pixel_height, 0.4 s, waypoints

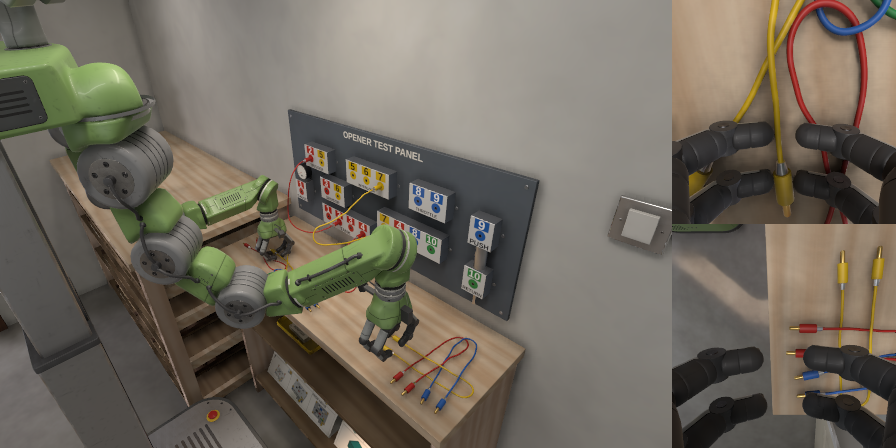R 74 675 610, -1 100 0, 74 1 67, 25, tips 19 -20 130, 18 21 131, -18 20 131, -18 -20 131. L -250 807 1151, 4 100 -6, -85 0 -52, 13, tips 18 15 131, 18 -15 131, -18 -14 130, -18 15 130. Base. Camera 805, -3 51 86, 100 6 0

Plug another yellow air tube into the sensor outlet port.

R388345130t500500500i500500500m500500500r500500500 L276256000499498500489t500495500i500507500m500501501r500500500 B500500500
